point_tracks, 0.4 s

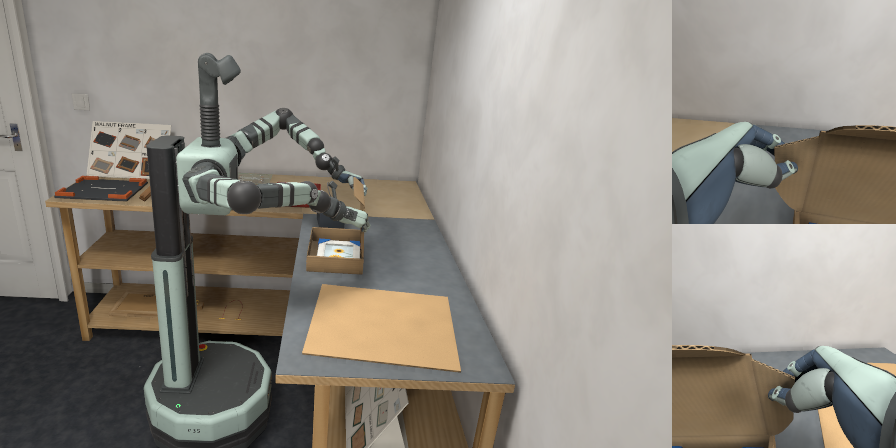R 90 -3 1666, 28 34 90, 92 18 -36, 0, tips 11 33 104, 17 42 105, 1 44 105, -11 45 104. L 98 -116 1946, 31 87 -38, -89 13 -43, 0, tips 12 -37 103, 19 -44 105, 7 -48 105, -9 -34 50. Base. Camera 831, 5 -92 -38
0: (353.0, 209.1, 1.559)
1: (359.1, 221.6, 1.670)
2: (364.6, 222.7, 1.663)
3: (0.011, 0.033, 0.104)
4: (0.017, 0.042, 0.105)
5: (0.001, 0.044, 0.105)
6: (-0.011, 0.045, 0.104)
10: (350.0, 168.3, 1.992)
11: (357.7, 193.7, 1.941)
12: (362.1, 193.1, 1.950)
13: (0.012, -0.037, 0.103)
14: (0.019, -0.044, 0.105)
15: (0.007, -0.048, 0.105)
16: (-0.009, -0.034, 0.050)
base: (0.000, 0.000, 0.000)

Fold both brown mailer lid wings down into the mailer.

0: (340.5, 205.7, 1.585)
1: (357.2, 220.6, 1.679)
2: (361.4, 222.4, 1.666)
3: (0.017, 0.065, 0.086)
4: (0.016, 0.025, 0.097)
5: (0.004, 0.034, 0.100)
6: (-0.010, 0.037, 0.099)
10: (339.4, 170.8, 1.957)
11: (356.2, 195.1, 1.930)
12: (359.0, 193.9, 1.945)
13: (0.018, -0.062, 0.089)
14: (0.016, -0.030, 0.097)
15: (0.004, -0.030, 0.095)
16: (-0.009, -0.035, 0.047)
